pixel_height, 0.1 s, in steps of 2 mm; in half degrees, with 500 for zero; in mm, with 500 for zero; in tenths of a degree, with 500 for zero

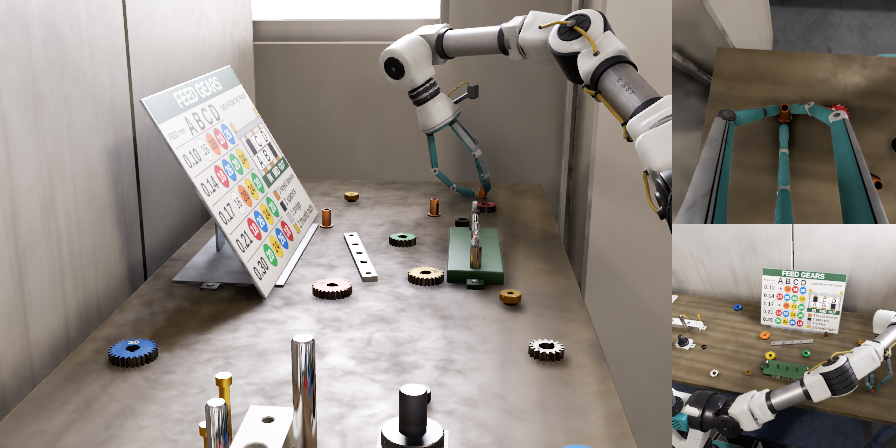R 283 404 1647, 53 85 -4, -49 27 -83, 22, tips 0 -13 201, 13 8 202, -21 12 199. Base. Camera 1324, 0 28 96, 100 1 0

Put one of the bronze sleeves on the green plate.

R480185459500500500485t500506497i494492497m500500500
